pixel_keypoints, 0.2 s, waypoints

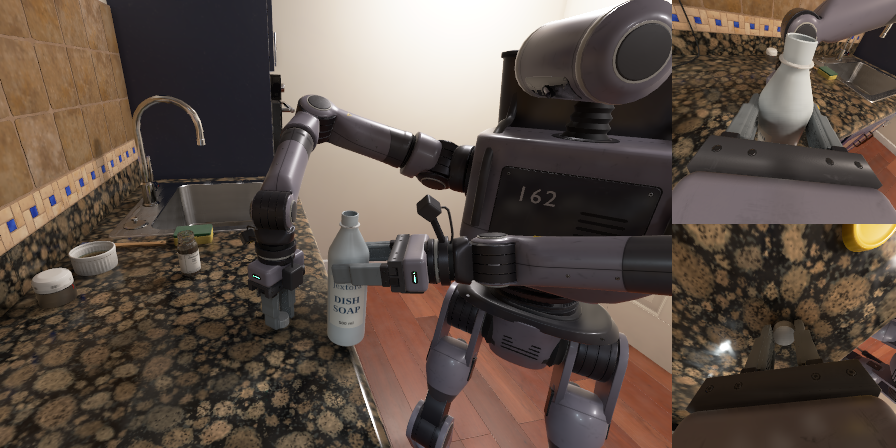R -104 169 637, -2 92 39, 55 -32 77, 30. L 18 60 535, -94 6 34, 30 -36 88, 62. Camera 425, 3 -92 -39

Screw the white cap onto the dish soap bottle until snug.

R440539490439629509447621473 L589553499517540492504572508
